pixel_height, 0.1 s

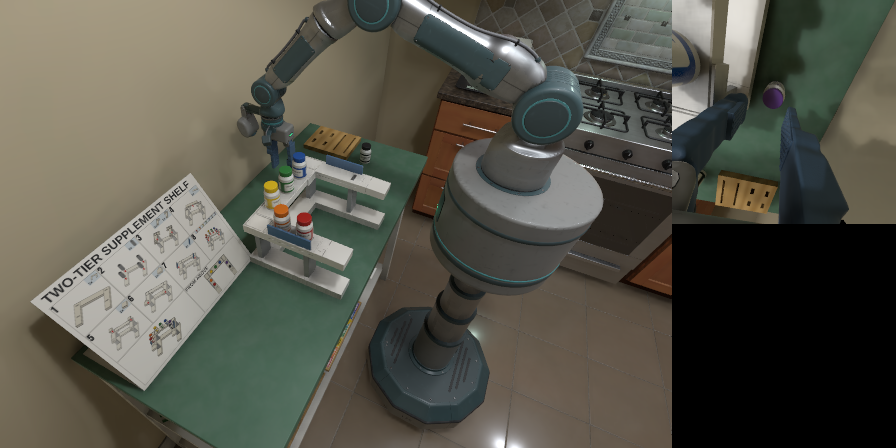R -163 700 933, 1 100 0, -91 1 42, 45. Base. Camera 844, 3 72 69, 100 -4 0

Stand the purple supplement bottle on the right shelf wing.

R277170113500500501500 B500500500
